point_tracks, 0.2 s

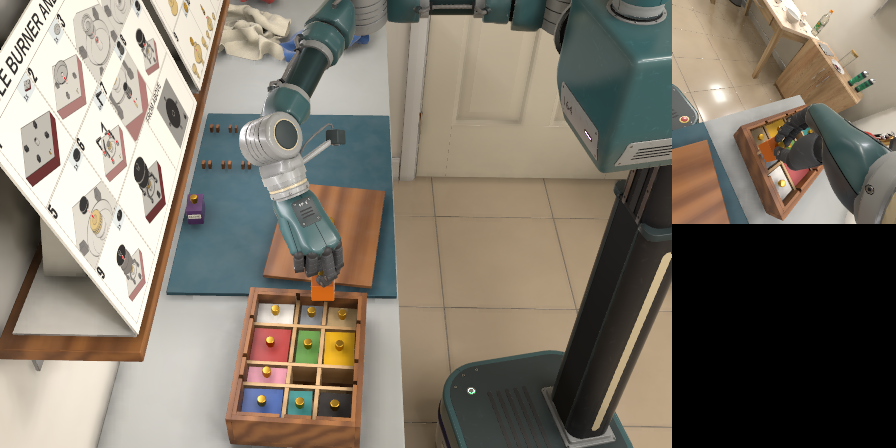R -22 72 1220, 2 73 68, 54 57 -62, 5, tips 15 38 124, 23 57 125, 6 58 125, -10 40 61, -20 37 57. Base. Camera 1043, 0 -72 -70
0: (317.8, 212.5, 1.138)
1: (316.5, 264.9, 1.228)
2: (324.9, 274.6, 1.212)
3: (0.015, 0.038, 0.124)
4: (0.023, 0.057, 0.125)
5: (0.006, 0.058, 0.125)
6: (-0.010, 0.040, 0.061)
7: (-0.020, 0.037, 0.057)
base: (0.000, 0.000, 0.000)

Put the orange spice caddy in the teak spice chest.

0: (309.5, 239.6, 1.095)
1: (309.1, 293.4, 1.183)
2: (315.8, 301.9, 1.170)
3: (0.016, 0.047, 0.121)
4: (0.022, 0.053, 0.123)
5: (0.006, 0.053, 0.123)
7: (-0.019, 0.037, 0.057)
